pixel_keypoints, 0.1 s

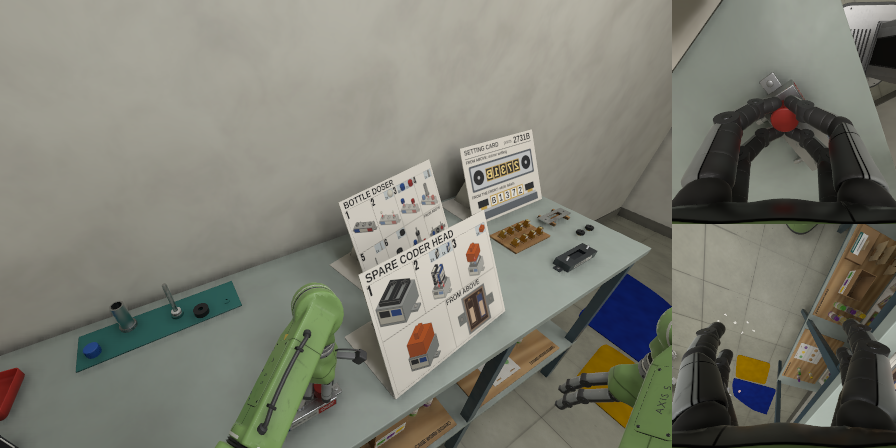R 491 355 567, 0 81 59, -78 -37 51, 126, tips 18 -74 147, 18 74 147, -18 74 147, -18 -74 147. L -33 346 678, 0 81 59, -11 59 -80, 2, tips 21 7 145, 18 -11 145, -18 -6 145, -18 8 145. Base. Head 4 36. Camera 1590, 0 -81 -59

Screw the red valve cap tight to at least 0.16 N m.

R811743499i500500500m500500500r500500500 L482692498482744503486735493t498487494i500522489m500519490r500481490 B500500500
